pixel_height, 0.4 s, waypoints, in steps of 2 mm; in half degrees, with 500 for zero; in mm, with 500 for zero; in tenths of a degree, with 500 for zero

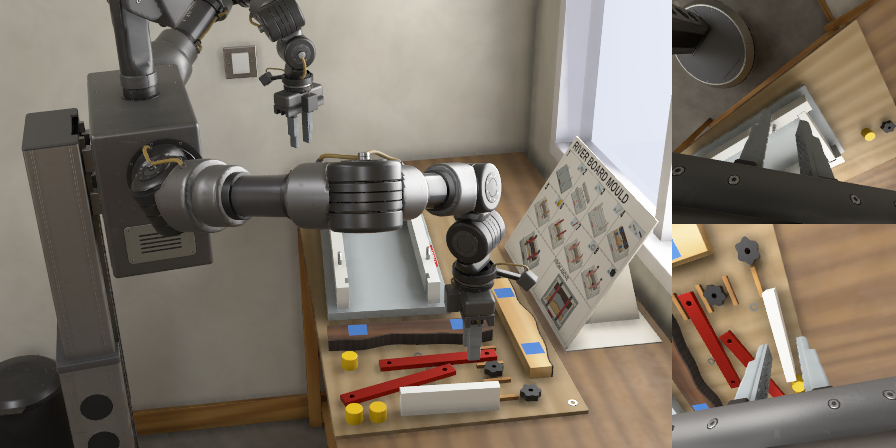R 192 876 1261, 0 100 0, 6 0 -100, 29. L -108 769 1939, 0 100 0, 69 0 72, 29. Base. Camera 1904, -2 45 89, 100 4 0

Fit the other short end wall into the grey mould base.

R449379477501501500500 L300138568 B500500500
